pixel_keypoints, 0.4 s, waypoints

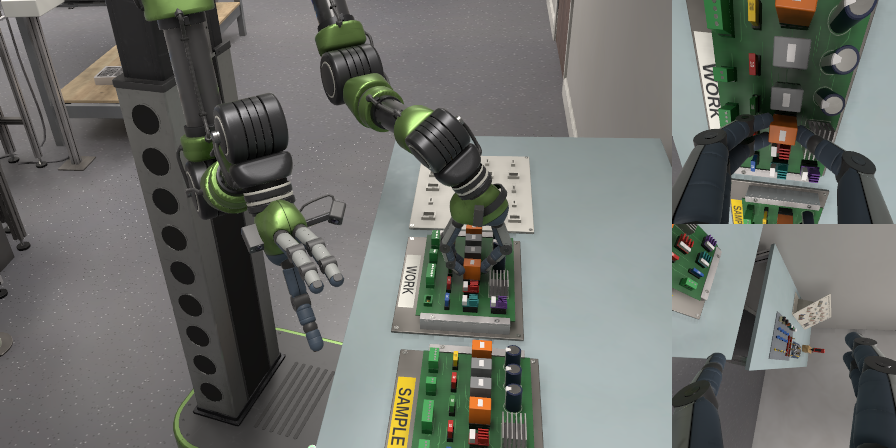R -20 98 826, 40 77 -49, 9 -57 -82, 126, tips 0 -75 146, 12 74 147, -12 74 147. L 228 67 1212, 2 84 54, 98 8 -17, 21, tips 0 19 143, 12 -20 145, -12 -20 145. Base. Camera 787, -8 -84 -54

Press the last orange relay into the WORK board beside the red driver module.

R445507499i500500500m500500500 L642465498644557500626555498t500480491i500516495m500518494 B500500500
